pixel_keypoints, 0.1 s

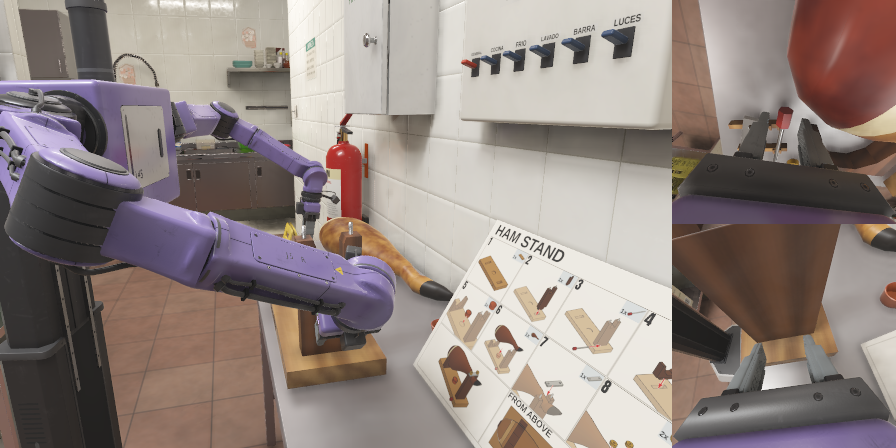R 4 185 754, -15 47 87, 97 -7 21, 54. L -97 43 1494, -12 97 22, 24 24 -94, 41. Base. Camera 469, -1 -97 -25

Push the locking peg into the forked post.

L474477504472533504469525504 B500500500
